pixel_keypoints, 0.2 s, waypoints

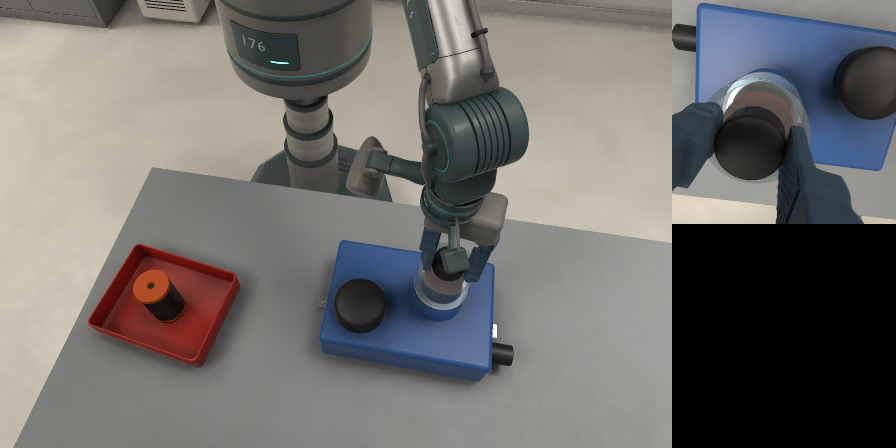R 134 47 663, 3 52 85, -94 -28 20, 43. Base. Camera 790, -3 -52 -85

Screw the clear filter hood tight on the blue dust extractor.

R615468508615560499586523513 B500501500
